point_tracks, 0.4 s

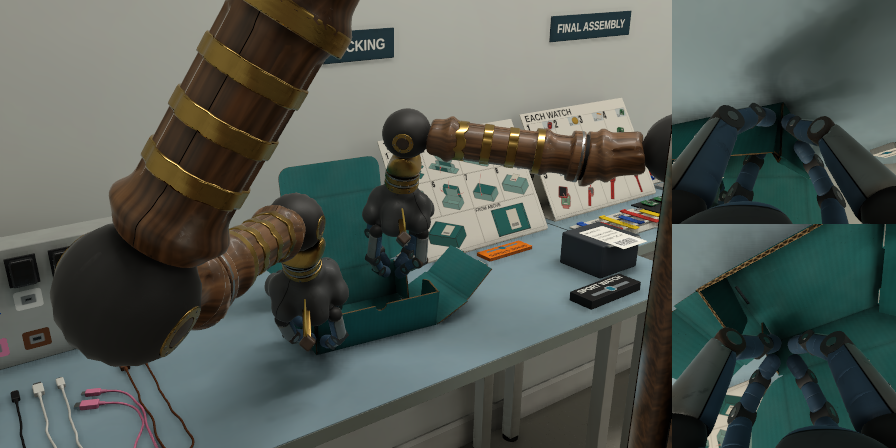R 109 79 1232, -3 82 58, -69 -43 58, 18, tips 0 -19 178, 18 3 178, 0 19 178, -19 -1 177. L -38 185 1099, 6 66 75, -66 59 -47, 33, tips 0 10 181, 24 -4 180, -2 -43 186, -37 -4 178. Base. Camera 590, -4 -94 -34
0: (397.4, 212.8, 1.162)
1: (399.4, 269.2, 1.220)
2: (384.6, 259.8, 1.243)
3: (0.000, -0.019, 0.178)
4: (0.018, 0.003, 0.178)
5: (0.000, 0.019, 0.178)
6: (-0.019, -0.001, 0.177)
10: (305.7, 289.9, 1.010)
11: (301.9, 341.5, 1.087)
12: (322.9, 320.8, 1.112)
13: (0.000, 0.010, 0.181)
14: (0.024, -0.004, 0.180)
15: (-0.002, -0.043, 0.186)
16: (-0.037, -0.004, 0.178)
base: (0.000, 0.000, 0.000)

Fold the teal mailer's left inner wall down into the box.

0: (386.1, 197.5, 1.145)
1: (384.7, 258.9, 1.194)
2: (363.9, 250.3, 1.210)
3: (0.000, -0.022, 0.178)
4: (0.022, 0.001, 0.179)
5: (0.000, 0.022, 0.179)
6: (-0.022, 0.000, 0.179)
10: (305.3, 290.2, 1.011)
11: (304.4, 339.0, 1.091)
12: (319.7, 323.9, 1.109)
13: (0.000, 0.002, 0.173)
14: (0.013, -0.002, 0.175)
15: (0.000, -0.034, 0.184)
16: (-0.036, -0.005, 0.177)
